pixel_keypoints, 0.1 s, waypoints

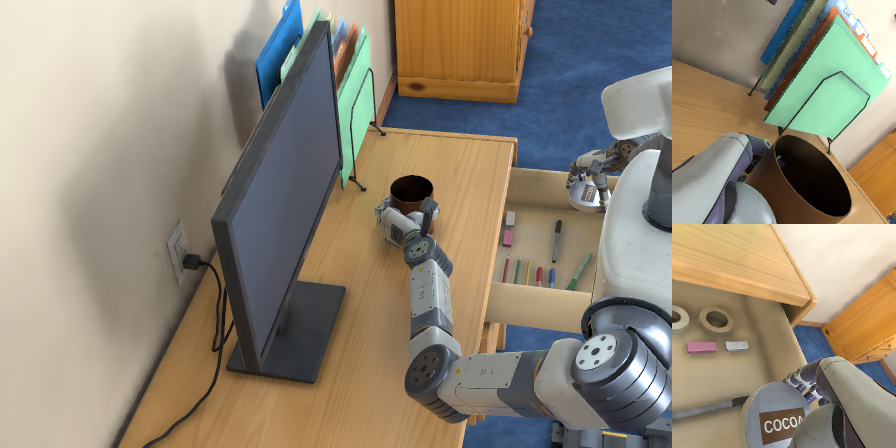R 555 -63 1974, 8 75 65, -52 -53 67, 90, tips 15 -6 125, 21 100 126, 4 99 125, -12 94 122, -27 93 108. L 159 -37 1847, 42 -36 83, 91 22 -36, 80, tips 15 1 124, 21 -94 125, 4 -95 125, -12 -95 121, -28 -92 108. Base. Camera 1429, -8 -75 -66

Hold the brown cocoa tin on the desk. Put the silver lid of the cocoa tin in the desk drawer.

R753431527763511529733477523t500543500i499477503m500484500r500495501l499502499 L554504500595479501556465499t500453493i499523500m500514499r500508501l500501501 B500500500
